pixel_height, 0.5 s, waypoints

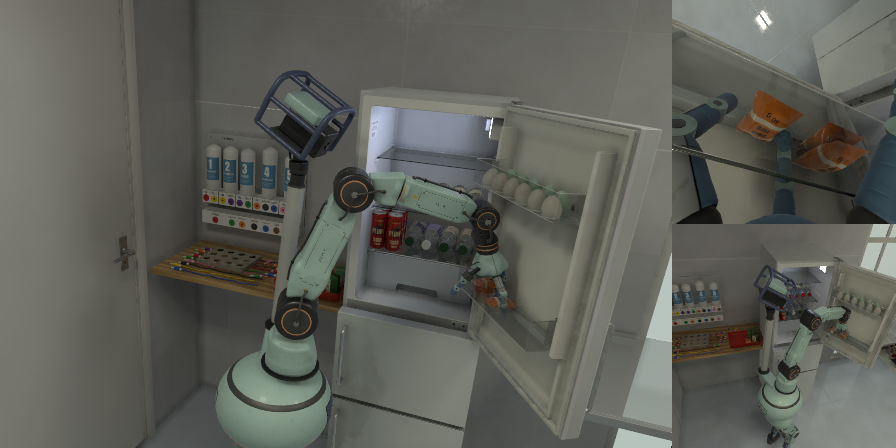R 486 593 1258, 30 95 7, -11 -4 99, 112, tips 0 -64 144, 97 56 127, -13 8 147. Base. Camera 925, 2 31 95, 100 -7 0

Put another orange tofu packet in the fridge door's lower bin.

R493297329501500500496t500506505i500500500m500500500 B500500500
